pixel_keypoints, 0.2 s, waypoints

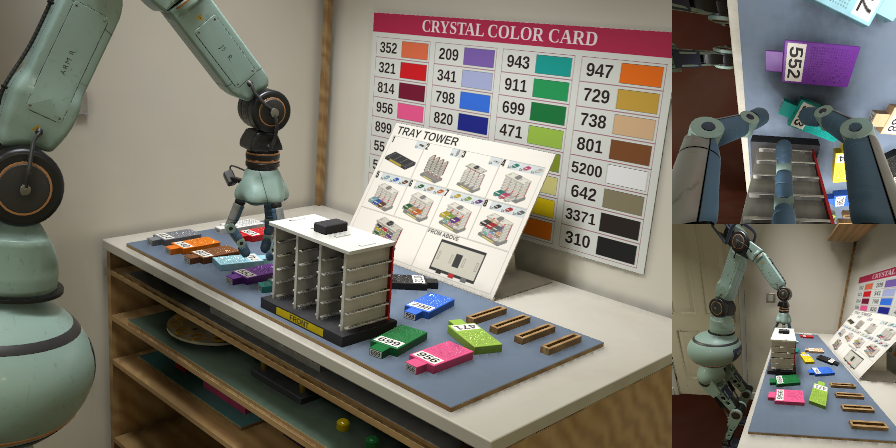R -135 45 1496, -5 96 26, 96 -3 28, 36, tips 0 -26 146, 23 13 147, -23 13 147. Base. Camera 527, 5 -96 -26

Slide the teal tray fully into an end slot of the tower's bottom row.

R426466502408565500440561504t500499500i500500500m500500500 B500500500
